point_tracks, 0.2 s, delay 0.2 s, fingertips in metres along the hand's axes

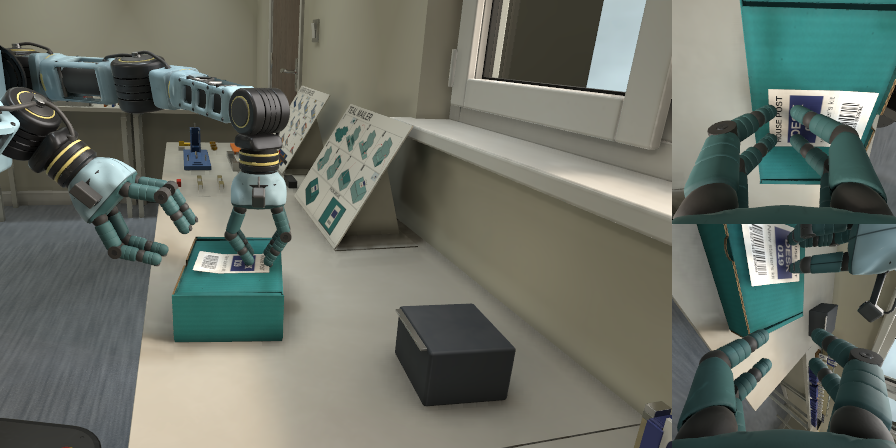R -226 21 695, 72 65 25, 69 -69 -19, 44, tips 18 -23 131, 19 37 132, -19 37 131, -19 -22 131. L -122 46 825, -5 95 31, -99 -1 -13, 14, tips 19 14 131, 19 -15 132, -19 -15 132, -19 15 131. Base. Camera 397, 6 -95 -31
0: (90.3, 178.4, 0.665)
1: (150.5, 255.2, 0.701)
2: (180.7, 222.4, 0.689)
3 thumb: (0.018, -0.023, 0.131)
4 index: (0.019, 0.037, 0.132)
5 middle: (-0.019, 0.037, 0.131)
6 ring: (-0.019, -0.022, 0.131)
10: (258.0, 177.8, 0.787)
11: (246.9, 251.9, 0.822)
12: (268.3, 251.9, 0.827)
13 thumb: (0.019, 0.014, 0.131)
14 index: (0.019, -0.015, 0.132)
15 middle: (-0.019, -0.015, 0.132)
16 ring: (-0.019, 0.015, 0.131)
base: (0.000, 0.000, 0.000)

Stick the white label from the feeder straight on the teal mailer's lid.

0: (65.3, 167.4, 0.562)
1: (125.2, 264.7, 0.598)
2: (165.6, 231.5, 0.588)
4 index: (0.019, 0.036, 0.131)
10: (229.0, 170.1, 0.777)
11: (218.8, 245.4, 0.812)
12: (240.3, 245.6, 0.817)
14 index: (0.019, -0.016, 0.132)
15 middle: (-0.019, -0.015, 0.131)
